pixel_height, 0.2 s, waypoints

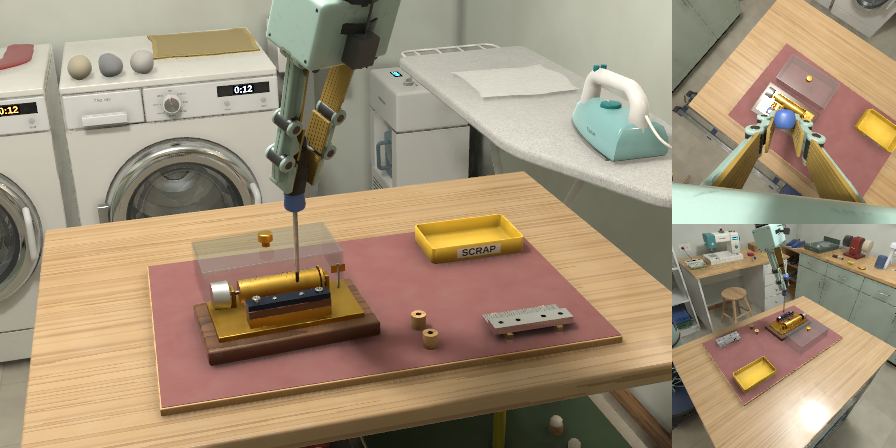R -60 396 1052, -25 94 21, 73 4 68, 30. Camera 652, -1 41 91, 100 3 0

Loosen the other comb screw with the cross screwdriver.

R303165256500574500471
